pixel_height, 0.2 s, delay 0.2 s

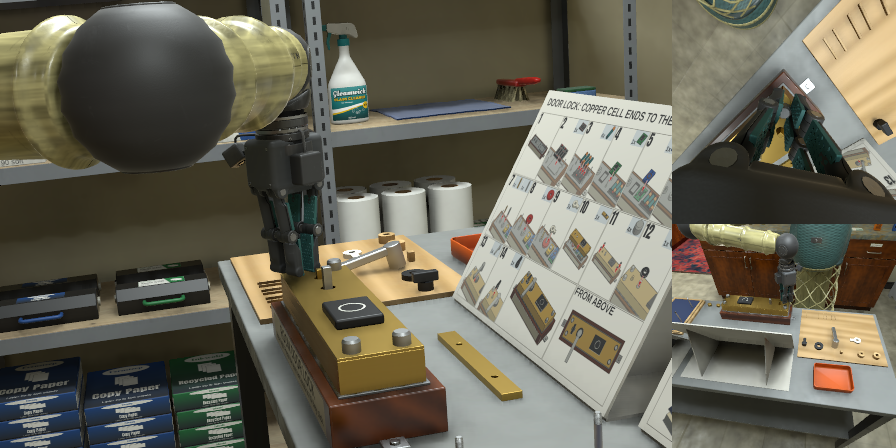R -74 278 1118, 0 100 0, 74 0 68, 13. Camera 381, -2 21 98, 100 8 0

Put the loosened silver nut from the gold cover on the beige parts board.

R293256103500405500488
